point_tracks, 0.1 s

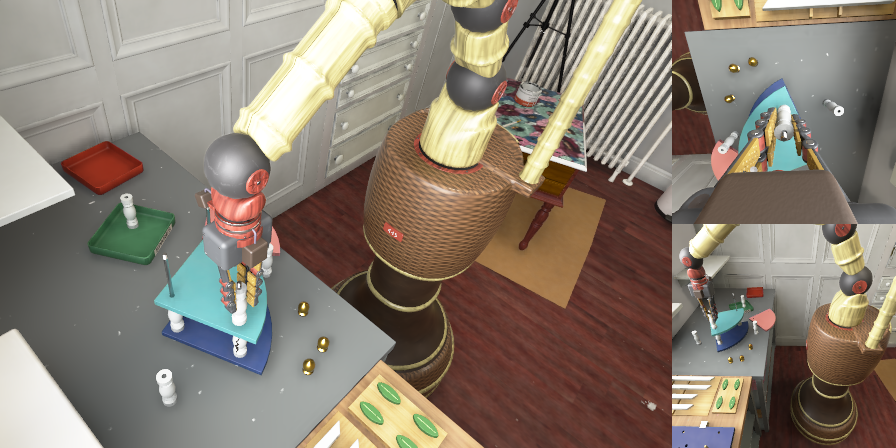R -163 122 778, -14 70 70, -66 46 -59, 23. Base. Camera 1628, 14 -70 -70
0: (237.6, 248.1, 0.694)
1: (248.0, 288.8, 0.791)
2: (228.1, 302.7, 0.766)
base: (0.000, 0.000, 0.000)

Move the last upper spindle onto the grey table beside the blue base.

0: (237.7, 234.0, 0.672)
1: (243.2, 281.2, 0.762)
2: (233.5, 287.8, 0.750)
